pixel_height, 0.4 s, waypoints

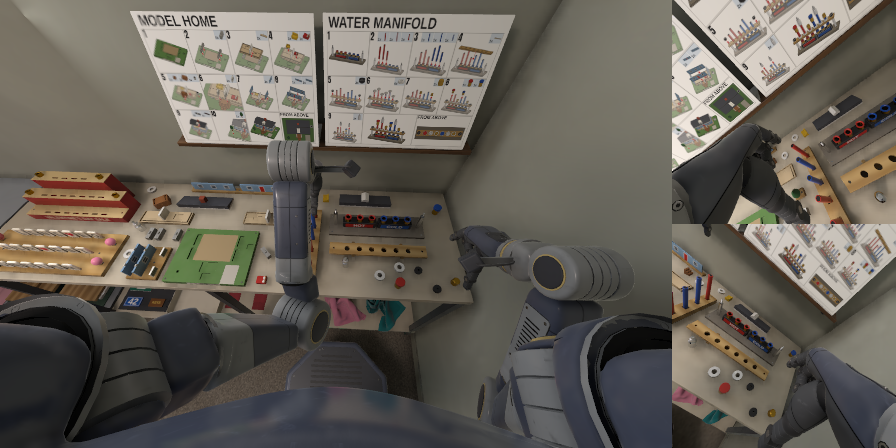R 281 469 216, 0 100 0, 3 0 100, 72, tips 15 -12 123, 15 106 124, 6 43 74, -10 40 67, -22 39 60. L -55 457 403, 0 100 0, -3 0 -100, 72, tips 15 12 123, 15 -106 124, 6 -43 74, -10 -40 66, -21 -39 59. Base. Camera 777, 0 83 56, 100 0 0

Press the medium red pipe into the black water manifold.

R459259309500500500499t500500500i500500500m500500500r500500500l500500500 L314193321500500500499t500500500i500500500m500500500r500500500l500500500 B544453489
